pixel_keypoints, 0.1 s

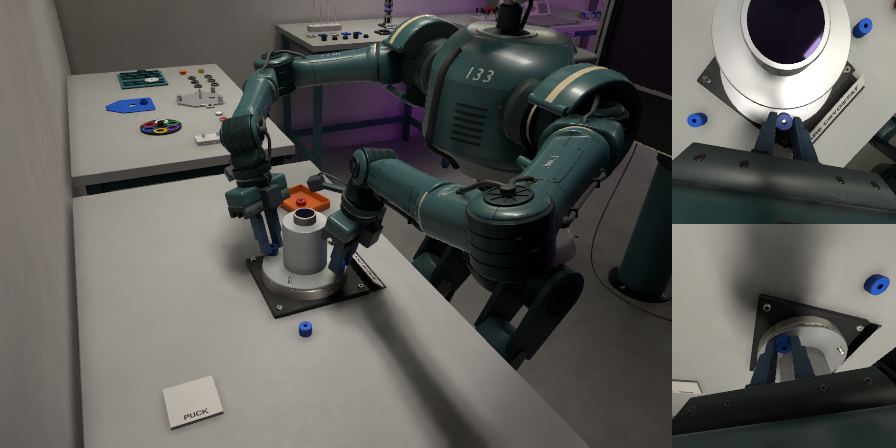R -120 37 980, 20 92 33, 61 -38 69, 21. L 8 67 938, -24 73 64, 61 -39 68, 21. Base. Camera 593, 2 -86 -51

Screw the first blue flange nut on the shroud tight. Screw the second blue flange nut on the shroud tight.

R427433509430529511440526491 L514485489507553489497557510
